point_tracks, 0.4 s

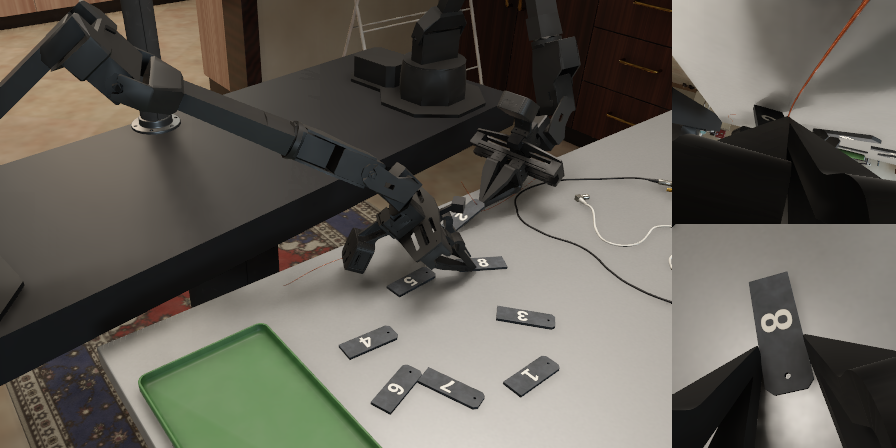R 174 50 888, 68 57 45, 11 54 -84, 24. L 223 -35 990, -62 76 -21, 69 40 -60, 0. Camera 535, 0 -84 -54
0: (407.2, 208.1, 0.834)
1: (458.6, 250.0, 0.907)
2: (467.3, 269.0, 0.870)
10: (526.0, 142.7, 1.015)
11: (487.4, 202.8, 0.984)
12: (476.5, 197.8, 0.996)

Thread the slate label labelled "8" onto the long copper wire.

0: (405.0, 203.3, 0.829)
1: (457.0, 248.7, 0.898)
2: (463.5, 263.1, 0.870)
10: (526.2, 142.9, 1.015)
11: (487.5, 202.9, 0.984)
12: (476.6, 197.9, 0.996)
